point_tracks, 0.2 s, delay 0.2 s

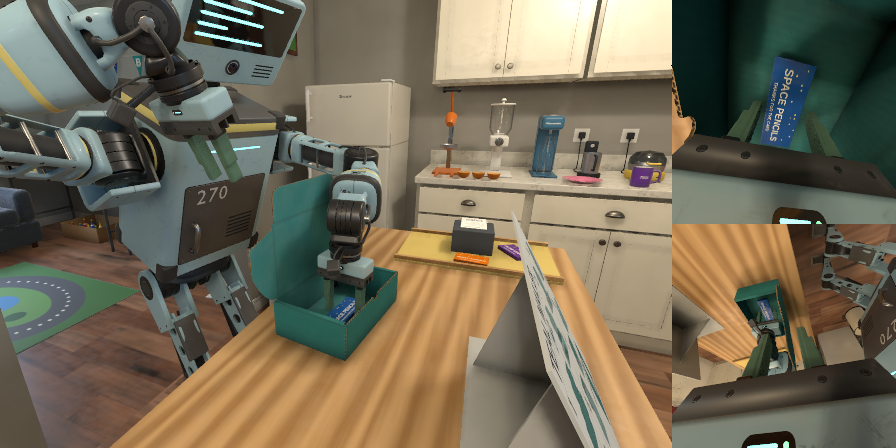R -175 -81 538, 22 76 60, -86 -13 49, 36. L 17 184 762, -2 95 30, -87 -17 47, 61. Base. Camera 1274, -1 -95 -30
0: (184.6, 94.2, 0.466)
1: (235.3, 171.8, 0.525)
2: (209.8, 169.7, 0.552)
10: (344.4, 256.4, 0.725)
11: (327.0, 301.8, 0.781)
12: (359.4, 312.3, 0.743)
base: (0.000, 0.000, 0.000)

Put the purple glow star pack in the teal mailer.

0: (184.7, 93.9, 0.466)
1: (235.3, 171.7, 0.524)
2: (209.9, 169.5, 0.552)
10: (354.4, 205.8, 0.713)
11: (336.0, 255.7, 0.768)
12: (369.4, 263.9, 0.730)
